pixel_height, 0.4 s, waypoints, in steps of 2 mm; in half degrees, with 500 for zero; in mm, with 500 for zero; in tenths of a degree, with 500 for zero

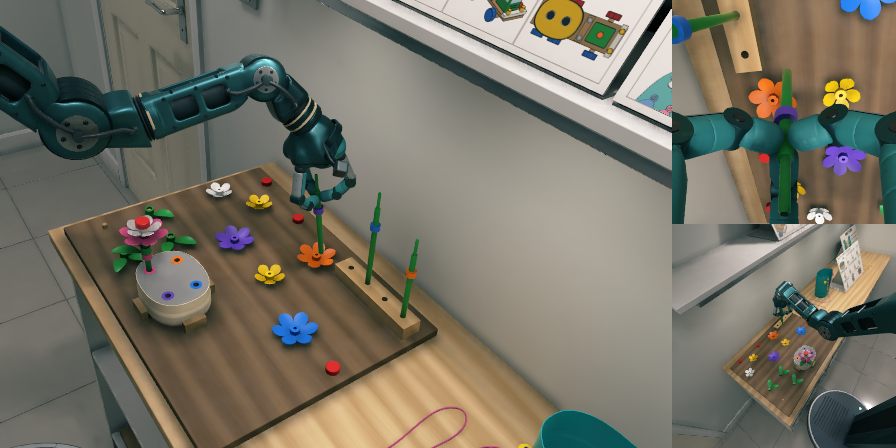R 14 619 874, 12 99 4, -99 11 4, 5, tips 0 -10 135, 10 6 136, -10 6 136. Base. Camera 1634, 4 61 80, 100 -7 0

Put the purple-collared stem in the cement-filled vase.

R266210507501533506495t500505497i488493490m512494490 B500500500
